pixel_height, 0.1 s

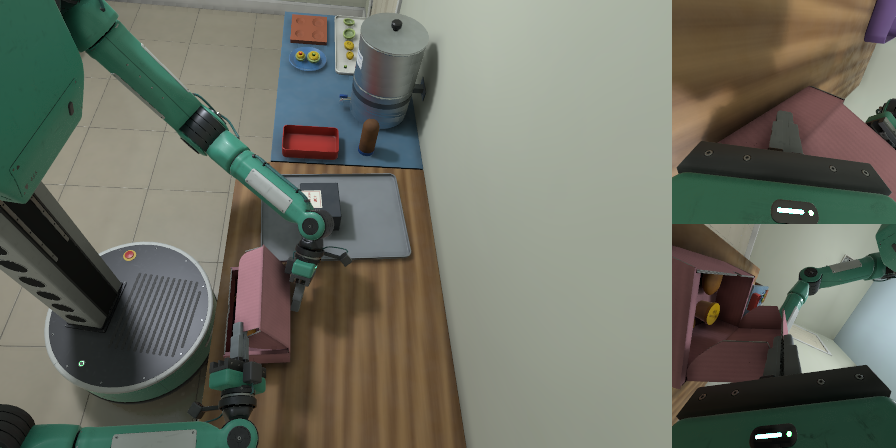R -117 866 289, -9 3 100, -59 -81 -3, 2. L -8 993 395, -19 67 -71, -16 -74 -65, 0. Base. Camera 1043, 8 84 54, 100 -9 0

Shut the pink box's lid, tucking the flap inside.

R232330172500500506498 L295305051500500500500 B500500500
